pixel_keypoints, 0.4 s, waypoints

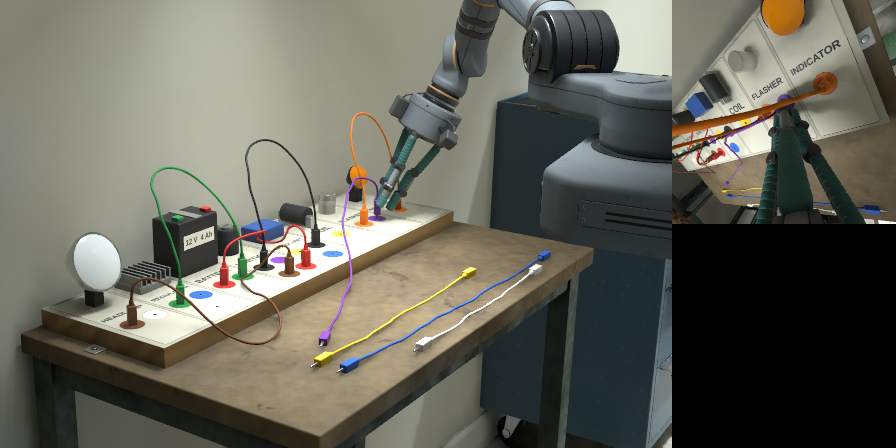R 89 -43 1927, -47 86 20, 36 -3 93, 14. Base. Camera 585, 1 -96 -29

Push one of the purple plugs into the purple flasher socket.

R578382501546468504549468498 B500500500
